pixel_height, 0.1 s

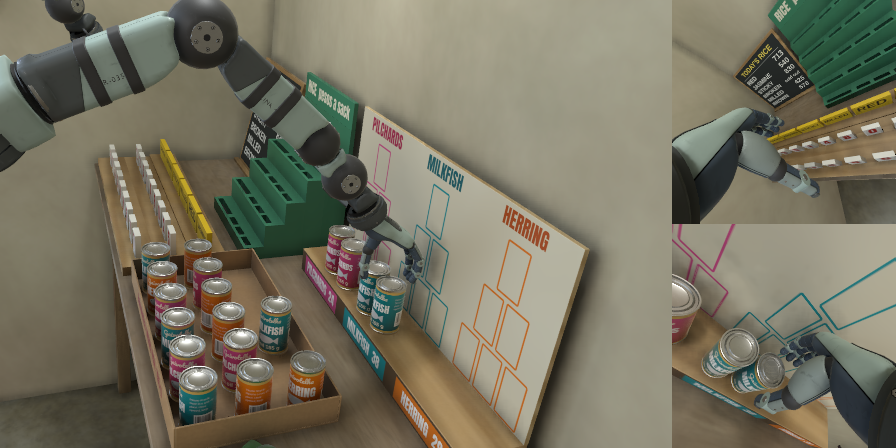R 143 510 927, 1 100 0, 97 -1 23, 64, tips 13 1 104, 18 77 105, 3 78 105, -11 77 102. L -436 362 1344, 0 100 0, -61 0 -79, 81, tips 13 10 103, 18 -89 104, 3 -89 105, -11 -90 102. Base. Camera 669, 5 42 91, 99 -11 0

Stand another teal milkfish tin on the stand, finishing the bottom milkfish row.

R363267170499488501499t500500500i500500500m500500500r500500500 L114090307500500500500 B500500500
